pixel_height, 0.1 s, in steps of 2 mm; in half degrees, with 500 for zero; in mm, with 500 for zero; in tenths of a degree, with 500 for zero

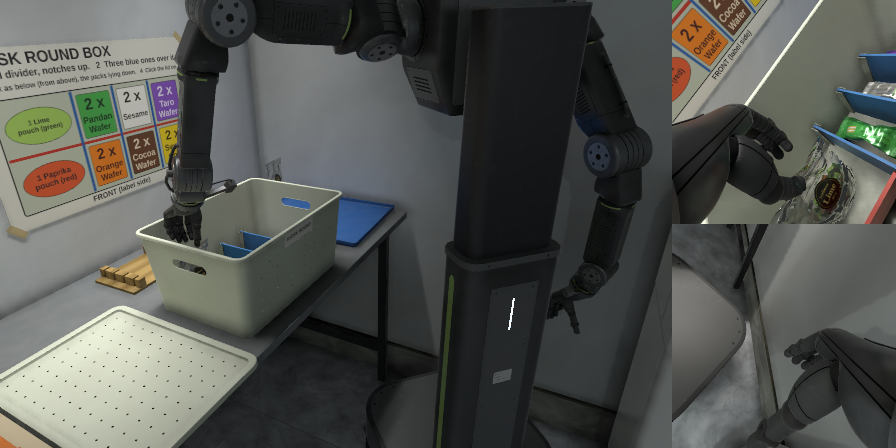R 571 745 988, 6 98 -20, -27 21 94, 81, tips 13 -10 103, 18 89 104, 3 90 105, -11 90 102, -24 88 86. L -331 430 906, 1 100 0, 64 0 -77, 28, tips 13 -19 104, 18 -60 105, 3 -60 105, -10 -60 102, -23 -62 92. Base. Camera 1317, -1 41 91, 100 3 0

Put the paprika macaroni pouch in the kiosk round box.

R561322286t500500500i500500500m500500500r500500500l500500500 L186208479500501500499t500500500i500501500m500500500l500500500 B500500500
